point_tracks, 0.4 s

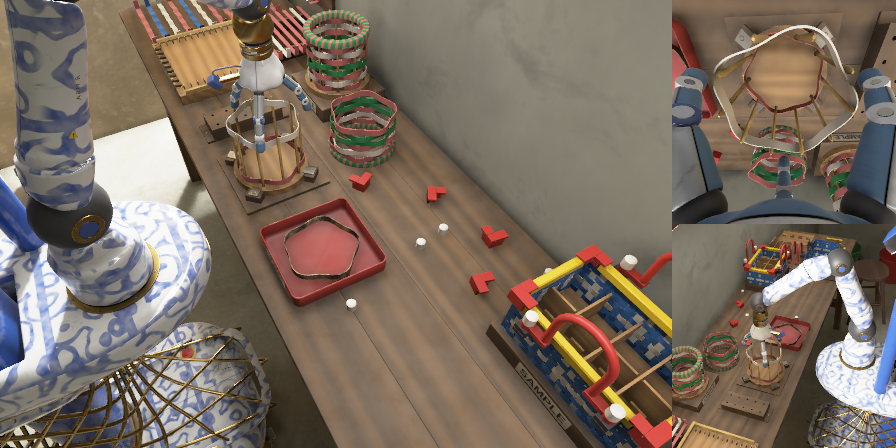R -141 -219 966, 1 63 78, 6 -78 63, 142, tips 0 -92 142, 78 44 142, -76 44 144. Base. Camera 757, -1 -63 -77
0: (258.8, 65.9, 0.873)
1: (260.7, 143.6, 0.915)
2: (272.5, 94.0, 1.017)
3: (0.000, -0.092, 0.142)
4: (0.078, 0.044, 0.142)
5: (-0.076, 0.044, 0.144)
base: (0.000, 0.000, 0.000)

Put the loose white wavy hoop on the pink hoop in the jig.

0: (260.8, 66.2, 0.874)
1: (264.0, 143.7, 0.917)
2: (272.9, 93.7, 1.018)
3: (0.000, -0.097, 0.138)
4: (0.084, 0.048, 0.137)
5: (-0.083, 0.048, 0.138)
